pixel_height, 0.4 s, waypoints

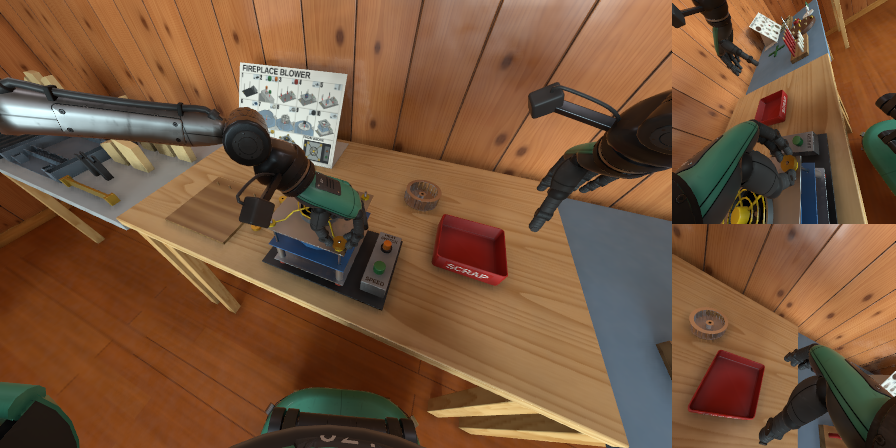R 349 266 277, 0 100 0, 63 0 78, 96, tips 15 -12 123, 21 106 124, 4 106 125, -13 107 122, -28 104 102. L 2 321 245, 0 100 2, -100 0 -7, 18, tips 15 -31 124, 24 -65 125, 6 -63 125, -10 -41 58, -21 -40 52. Base. Head 4 41. Camera 487, -1 75 66, 100 1 0

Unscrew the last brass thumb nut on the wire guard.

R541203220 L338239167500437500485t501484495i499509497m500507497r499498498l500499499 B500500500
